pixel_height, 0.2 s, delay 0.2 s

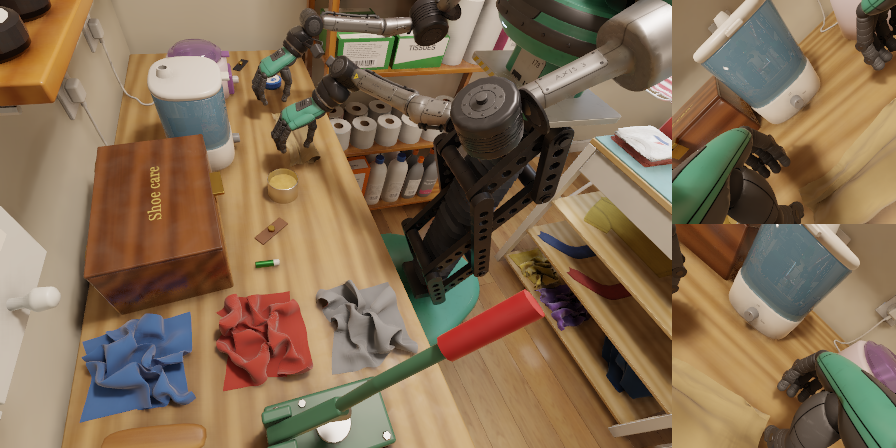R -126 548 892, -3 100 -1, -92 -3 -39, 42, tips 15 19 124, 21 75 126, 4 76 126, -13 76 122, -28 78 110. L -52 547 698, -4 100 0, 99 4 14, 43, tips 15 -18 124, 21 -76 125, 4 -76 125, -13 -76 122, -28 -79 110. Base. Camera 614, 7 78 63, 100 -10 0

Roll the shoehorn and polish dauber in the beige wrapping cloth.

R278093080500500500502t500499500i500501500m500501500r500501500l500501500 L300137081500500500502t500501500i500499500m500500500r500499500l500499500 B500500500
